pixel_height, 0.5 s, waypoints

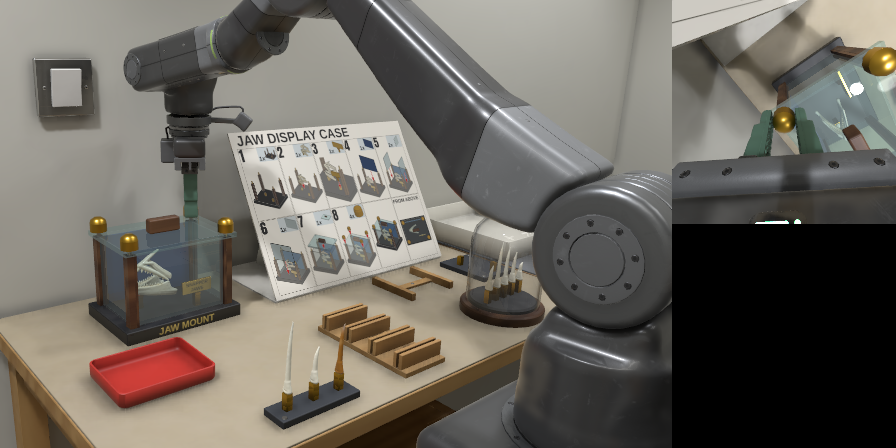R -228 284 1063, 0 100 0, 21 0 -98, 24. Base. Camera 436, 1 27 96, 100 -4 0

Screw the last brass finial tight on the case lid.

R189207152501497500515 B500500500
